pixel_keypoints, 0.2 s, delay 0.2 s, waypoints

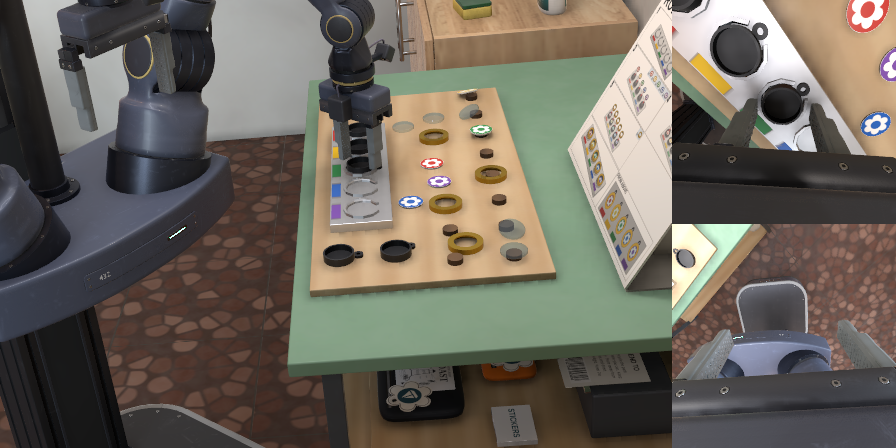R -238 -142 1221, 9 87 49, -62 43 -65, 110. L 38 -108 1689, 9 87 49, 73 27 -62, 54. Camera 1583, -9 -87 -49

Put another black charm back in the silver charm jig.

R273163500333286500249346500 L524305456548423457513405458
